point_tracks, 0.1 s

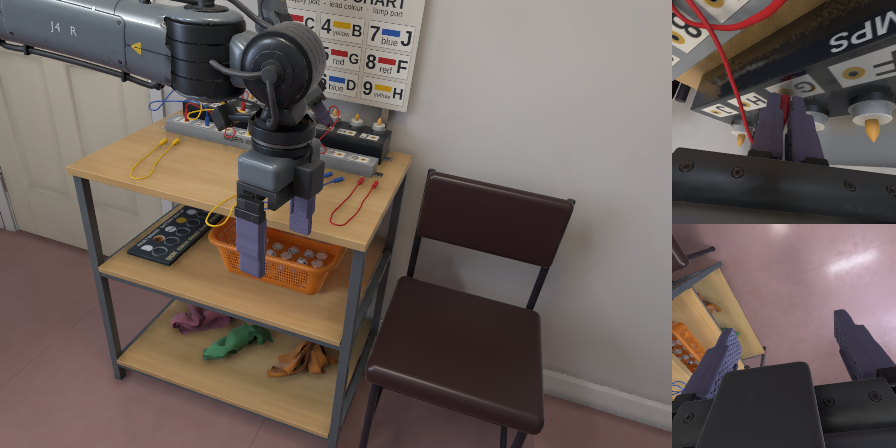R -69 22 587, -9 85 52, -45 43 -78, 94. L -29 -290 1367, 46 60 66, -43 -51 75, 10. Base. Camera 564, 9 -85 -52
0: (280.6, 147.6, 0.524)
1: (301.3, 220.9, 0.631)
2: (248.9, 265.3, 0.542)
10: (302.6, 84.2, 1.288)
11: (322.2, 116.2, 1.378)
12: (326.6, 119.9, 1.356)
base: (0.000, 0.000, 0.000)

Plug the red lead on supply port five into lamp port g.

0: (281.0, 147.6, 0.524)
1: (301.7, 220.9, 0.631)
2: (249.4, 265.3, 0.542)
10: (301.7, 85.9, 1.289)
11: (321.8, 118.6, 1.376)
12: (324.8, 121.1, 1.361)
